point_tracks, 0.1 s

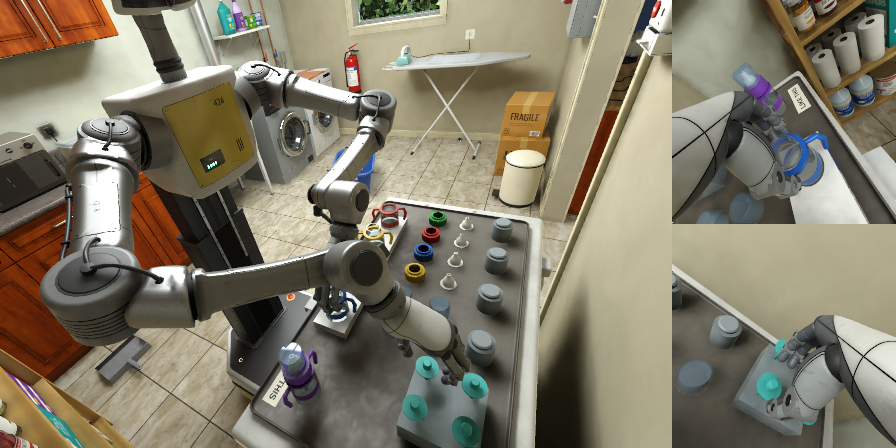R 162 233 533, 15 79 60, 87 17 -45, 53, tips 13 16 134, 25 85 135, 6 85 135, -11 86 132. L -5 167 723, 13 79 59, 43 -59 69, 56, tips 13 -15 134, 25 -87 135, 6 -87 136, -11 -81 131. Base. Camera 658, -16 -79 -60
0: (429.5, 314.1, 0.461)
1: (407.1, 348.1, 0.549)
2: (448.9, 363.5, 0.516)
3: (0.013, 0.016, 0.134)
4: (0.025, 0.085, 0.135)
5: (0.006, 0.085, 0.135)
6: (-0.011, 0.086, 0.132)
10: (325.3, 256.3, 0.652)
11: (339.7, 281.4, 0.749)
12: (325.9, 305.2, 0.697)
13: (0.013, -0.015, 0.134)
14: (0.025, -0.087, 0.135)
15: (0.006, -0.087, 0.136)
16: (-0.011, -0.081, 0.131)
base: (0.000, 0.000, 0.000)

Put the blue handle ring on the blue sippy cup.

0: (429.1, 314.2, 0.461)
1: (406.9, 348.2, 0.549)
2: (448.8, 363.5, 0.516)
6: (-0.011, 0.087, 0.132)
10: (325.2, 256.1, 0.652)
11: (340.1, 280.5, 0.751)
12: (325.3, 306.0, 0.695)
13: (0.012, -0.011, 0.134)
14: (0.025, -0.091, 0.135)
15: (0.006, -0.091, 0.136)
16: (-0.011, -0.086, 0.131)
